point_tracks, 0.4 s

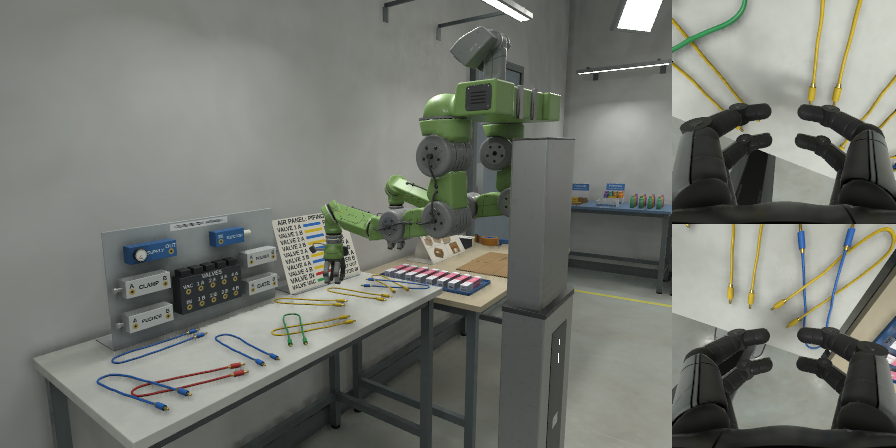R 243 102 1838, 3 99 16, 29 -16 94, 27, tips 18 -21 131, 18 21 131, -18 21 131, -18 -21 131. L -3 211 1639, 2 99 16, 23 -16 96, 25, tips 18 21 131, 18 -21 130, -18 -21 130, -18 21 130. Base. Camera 578, -2 -99 -16
0: (395.3, 218.8, 1.819)
1: (394.5, 249.6, 1.816)
2: (396.5, 247.2, 1.860)
3: (0.018, -0.021, 0.131)
4: (0.018, 0.021, 0.131)
5: (-0.018, 0.021, 0.131)
6: (-0.018, -0.021, 0.131)
10: (333.3, 249.3, 1.620)
11: (335.5, 280.3, 1.660)
12: (332.7, 283.9, 1.617)
13: (0.018, 0.021, 0.131)
14: (0.018, -0.021, 0.130)
15: (-0.018, -0.021, 0.130)
16: (-0.018, 0.021, 0.130)
base: (0.000, 0.000, 0.000)

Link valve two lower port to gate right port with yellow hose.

0: (395.4, 218.7, 1.817)
1: (394.6, 249.5, 1.814)
2: (396.5, 247.0, 1.858)
3: (0.018, -0.021, 0.130)
4: (0.018, 0.021, 0.130)
5: (-0.018, 0.021, 0.130)
10: (333.3, 249.2, 1.618)
11: (335.6, 280.3, 1.659)
12: (332.7, 283.9, 1.616)
13: (0.018, 0.021, 0.130)
14: (0.018, -0.021, 0.131)
15: (-0.018, -0.021, 0.131)
16: (-0.018, 0.021, 0.131)
base: (0.047, -0.040, 0.007)
